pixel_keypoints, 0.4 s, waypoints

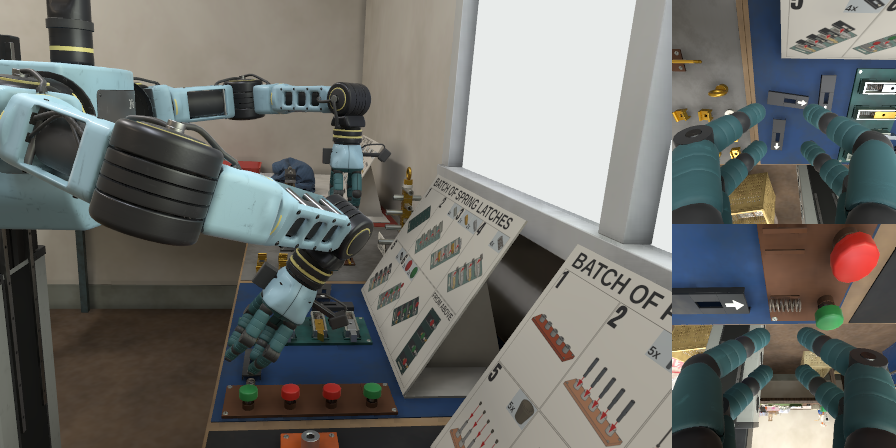R -126 178 741, -60 79 14, 10 24 -97, 21, tips 19 -19 131, 19 19 132, -19 18 131, -19 -18 131. L 17 -34 1115, -4 97 23, 10 24 -97, 30, tips 18 23 131, 19 -23 131, -19 -23 131, -19 23 131. Base. Camera 419, 4 -97 -24

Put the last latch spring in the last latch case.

R460619510410706509409728509t500500500i500501500m500500500r500499500 L510389500509478497506471503t500500500i500499500m500500500r500500500 B500500500
